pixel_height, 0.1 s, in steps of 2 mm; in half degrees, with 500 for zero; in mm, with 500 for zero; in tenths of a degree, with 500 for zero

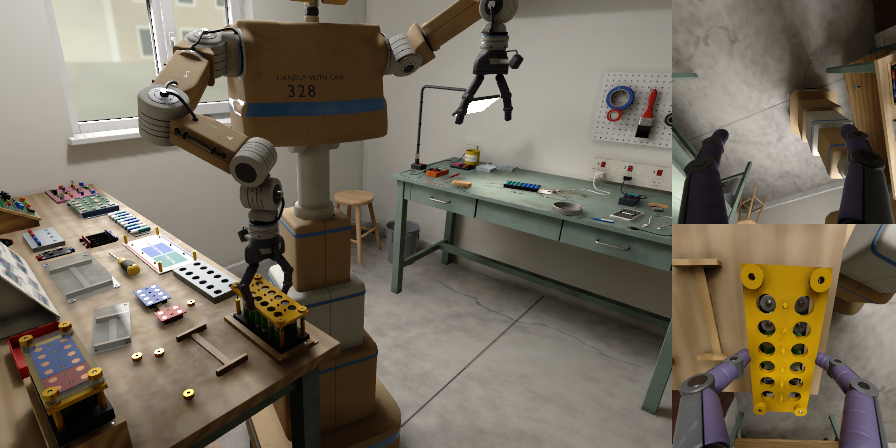R -147 482 797, 0 100 0, 72 0 70, 70, tips 0 -45 146, 0 42 147. L 355 129 1030, 0 100 0, -91 0 -41, 126, tips 0 75 146, 0 -74 147. Base. Camera 1371, 0 36 93, 100 0 0

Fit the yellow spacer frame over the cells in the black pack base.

R268301437500500500485t500519498i500473495 L484116621 B500500500
